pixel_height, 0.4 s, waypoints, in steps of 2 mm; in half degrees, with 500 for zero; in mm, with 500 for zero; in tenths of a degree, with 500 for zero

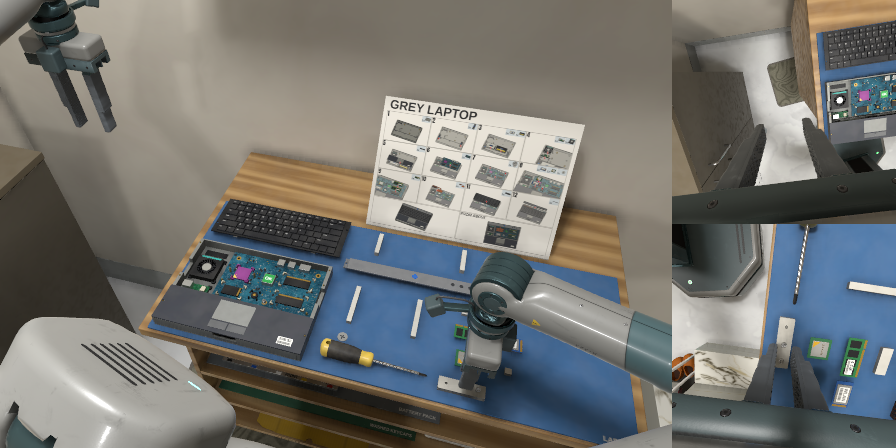R 226 816 425, 0 100 0, 27 0 96, 20. L -452 541 795, 0 100 0, 96 -1 -27, 52. Base. Camera 1696, 0 72 70, 100 0 0

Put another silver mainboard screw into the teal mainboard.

R463382425500499500500 L093120577 B500500500
